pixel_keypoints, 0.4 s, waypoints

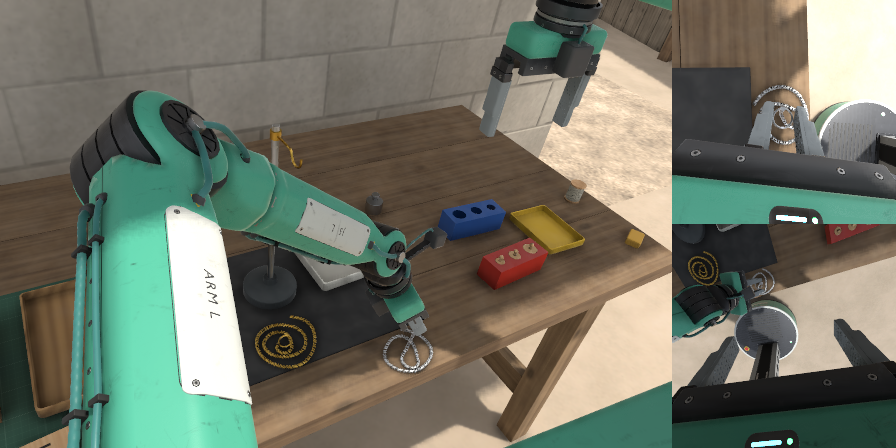R 247 -134 694, -10 78 62, 92 -17 36, 110. L 130 160 891, 38 61 69, 31 62 -72, 24. Camera 742, 10 -78 -62

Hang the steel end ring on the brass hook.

R722205500648351501726337500 L548501426575593425569566425
